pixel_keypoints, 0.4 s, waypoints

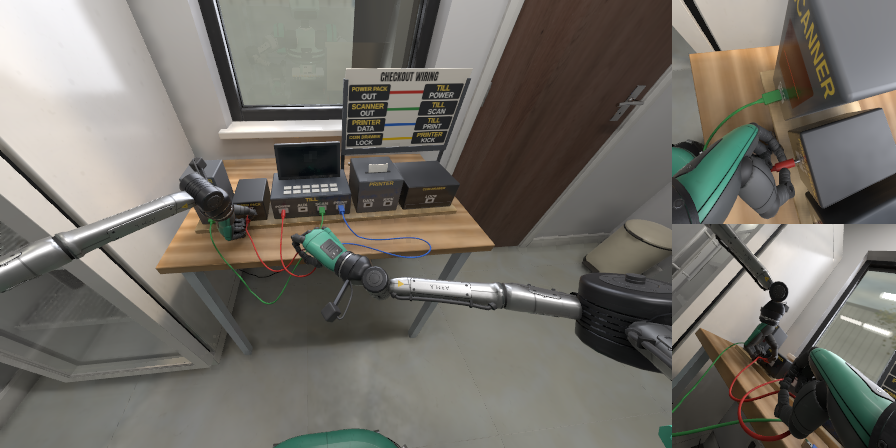R -93 67 560, -57 16 80, -50 -84 -19, 0, tips 17 38 107, 19 51 109, 7 45 64, -10 43 56, -22 42 51. L -247 -11 660, 52 3 85, 72 -55 -42, 1, tips 17 -34 106, 19 -56 108, 7 -45 63, -10 -43 56, -22 -42 51. Base. Head -6 34. Camera 1283, 1 -73 -68

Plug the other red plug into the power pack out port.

R487532500t501506497i501495497m500500500r500500500l501500500 L376489503417490506415493500t502493497i501507496m500501501r500500500l500500500 B500500500 E500500
